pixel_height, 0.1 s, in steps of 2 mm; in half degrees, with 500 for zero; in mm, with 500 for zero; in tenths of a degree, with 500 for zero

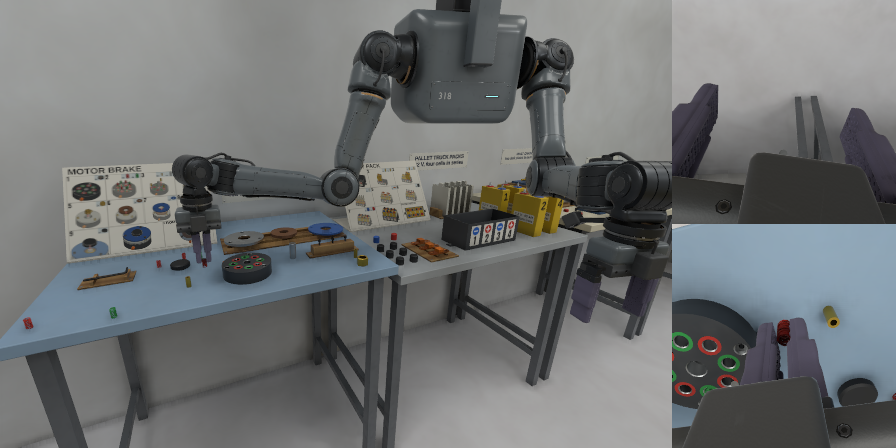R -324 311 709, -1 100 -1, -93 -1 -36, 11. L 453 294 454, 0 100 0, -99 0 -17, 94. Base. Camera 1238, 0 31 95, 100 0 0

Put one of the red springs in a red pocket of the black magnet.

R223252462501512499496 L607308472500500500500 B500500500
